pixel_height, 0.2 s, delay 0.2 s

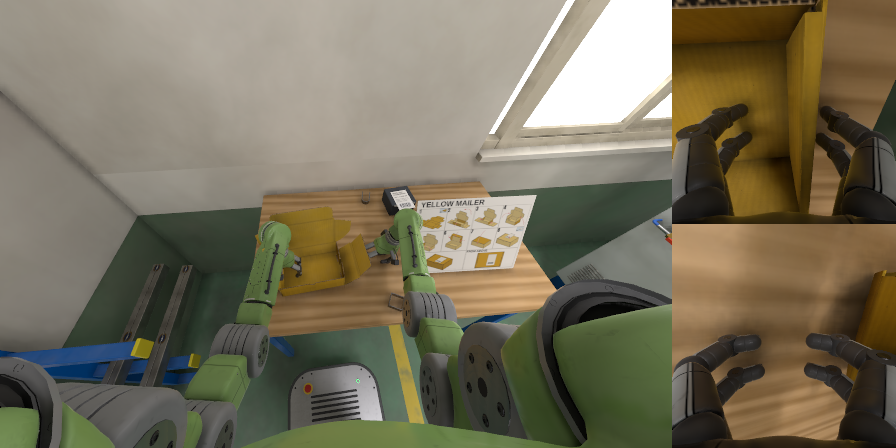R 151 807 437, -33 95 -2, -93 -32 -18, 43, tips 19 -30 130, 18 30 131, -18 30 131, -18 -30 131. L -200 806 381, -7 100 0, -99 -7 -12, 79, tips 18 47 147, 18 -48 146, -18 -47 147, -18 47 147. Base. Head -7 53. Camera 827, 0 80 61, 100 0 0

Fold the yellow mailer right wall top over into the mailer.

R361258031500501503501t500500500i500500500m500500500r500500500 L284273005499498505518t500500500i500482499m500507501r500500500 B500500500 E500500
